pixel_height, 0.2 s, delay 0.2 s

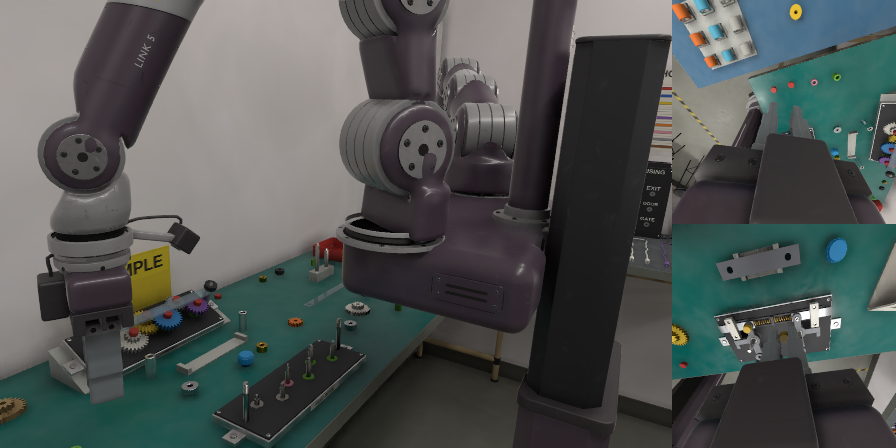R 293 357 1367, -1 100 -1, 52 1 85, 13. L -218 273 427, 0 100 0, -53 0 85, 20. Base. Camera 450, 1 24 97, 100 -4 0

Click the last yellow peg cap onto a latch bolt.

R433240062501500499496 L104379177500500500500 B500500500
